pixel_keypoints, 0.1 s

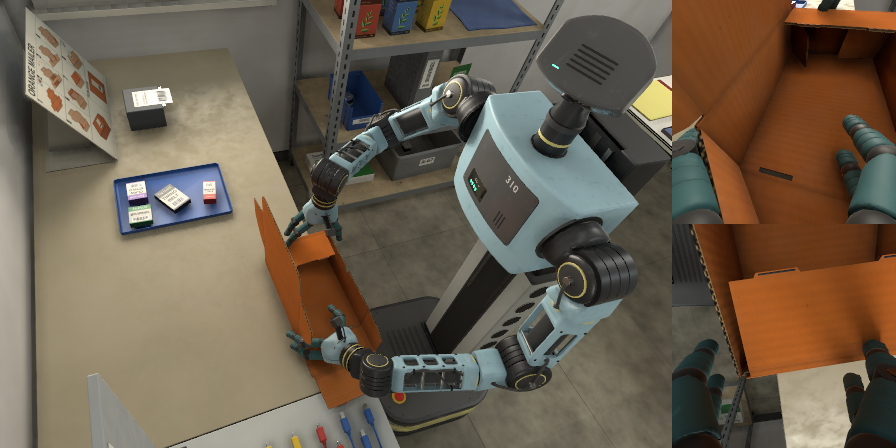R -58 28 1204, -20 61 76, -94 11 -34, 112, tips 18 -66 131, 19 76 127, -19 66 131, -19 -67 131. L -52 247 1094, -61 -26 75, 77 -41 48, 105, tips 19 60 131, 19 -61 131, -19 -60 131, -19 60 131. Base. Camera 1794, 13 -61 -78

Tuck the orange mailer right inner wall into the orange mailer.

R481479506500513505456528516t500501500i500457511r500501500 L508687508495638505458671507i500511503m500500500r500483503 B500500500
